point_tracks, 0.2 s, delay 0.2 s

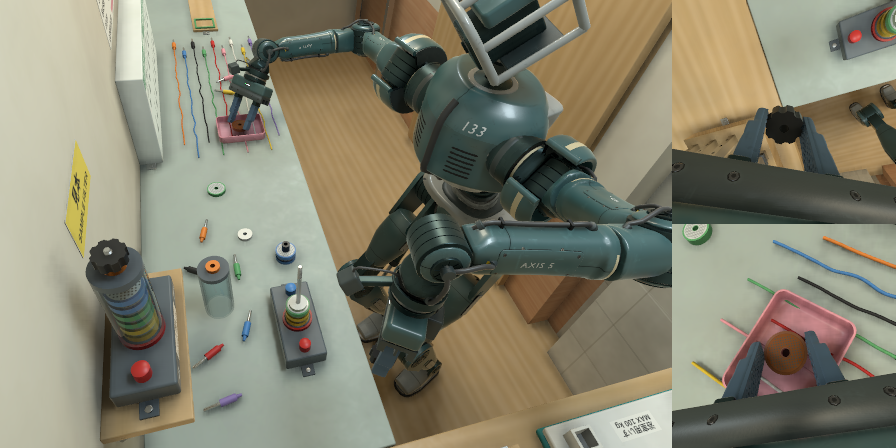R -275 -289 1325, -39 89 23, -84 -44 30, 45. L 67 182 651, -23 75 63, 25 -58 78, 35. Base. Camera 856, 9 -66 -74
0: (253.1, 80.7, 1.298)
1: (247.3, 125.6, 1.315)
2: (229.4, 116.9, 1.335)
10: (411.4, 298.1, 0.576)
11: (386.3, 338.2, 0.673)
12: (379.5, 369.7, 0.630)
base: (0.000, 0.000, 0.000)

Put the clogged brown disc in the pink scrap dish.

0: (253.5, 86.2, 1.311)
1: (246.8, 130.2, 1.329)
2: (230.7, 122.3, 1.346)
10: (411.5, 298.1, 0.576)
11: (384.3, 347.8, 0.659)
12: (381.9, 359.2, 0.643)
